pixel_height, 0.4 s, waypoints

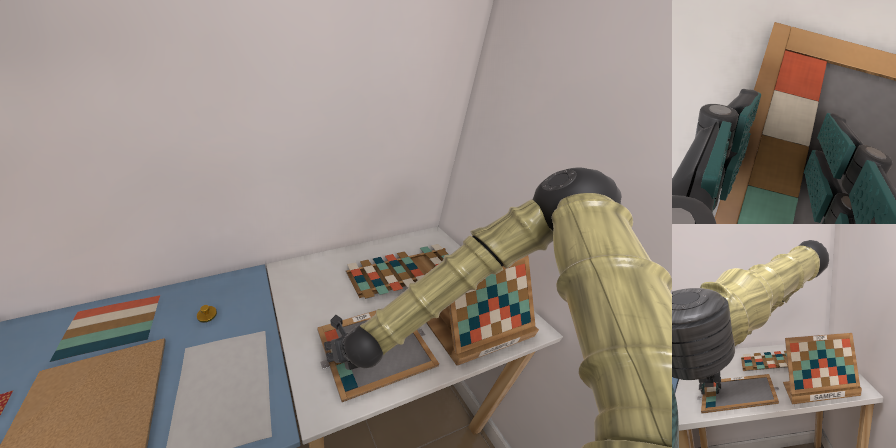R 6 762 478, -24 83 50, 94 8 32, 46. Base. Camera 802, 0 56 83, 100 0 0

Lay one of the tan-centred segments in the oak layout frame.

R338347042500500500499
